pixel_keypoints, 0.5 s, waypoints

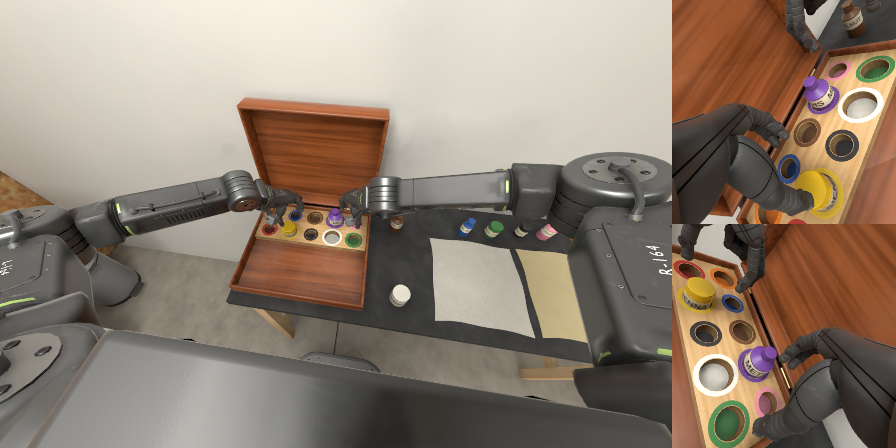R 42 -23 637, 0 56 83, -47 -73 49, 63, tips 13 1 105, 20 77 105, 6 78 105, -8 33 55, -18 33 50. L -132 -24 659, 0 57 82, -62 64 -45, 59, tips 13 -3 104, 20 -75 105, 5 -75 105, -8 -34 55, -18 -33 50. Base. Head 8 55. Camera 1479, 0 -57 -82

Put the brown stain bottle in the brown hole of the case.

R570532361572586382544548384t500499500i500500500m500500500r500500500l500500500 L529432446515492453535466456t500500500i500500500m500500500r500500499l500500499 B500500500
